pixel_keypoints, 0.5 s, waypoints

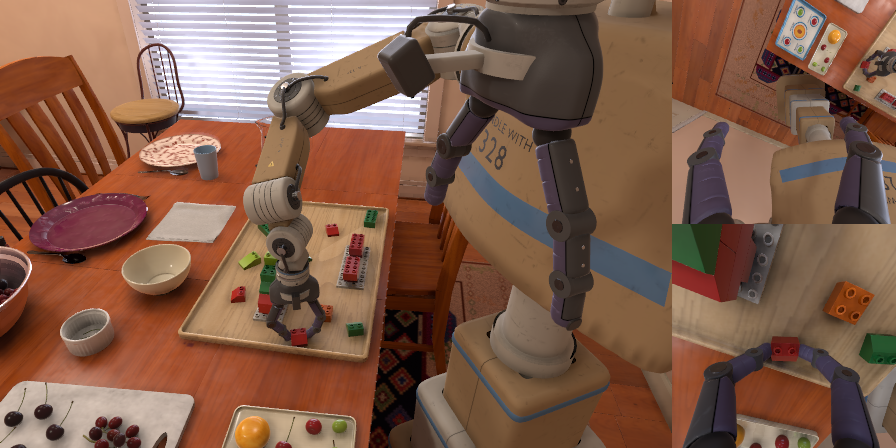R -76 218 891, 1 84 55, 98 -10 14, 25, tips 0 -20 145, 0 21 146. L 109 9 316, 1 84 55, -34 -51 79, 126, tips 0 75 146, 0 -74 147. Base. Camera 695, -1 -84 -55

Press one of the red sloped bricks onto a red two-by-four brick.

R464566502460638504474636500t500525488i500461479 L689255500599448500728618500 B500500500
